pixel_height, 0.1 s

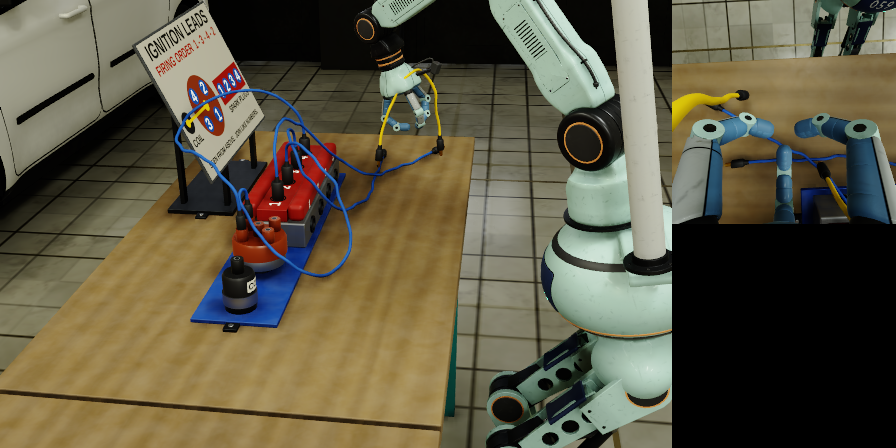R 162 657 1937, 35 93 -8, -65 18 -74, 26, tips 0 -21 132, 18 11 133, -18 11 132. Base. Camera 770, -1 42 91, 100 3 0

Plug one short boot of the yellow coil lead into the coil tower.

R412128124499499499501i500500500m500500500 B500500500
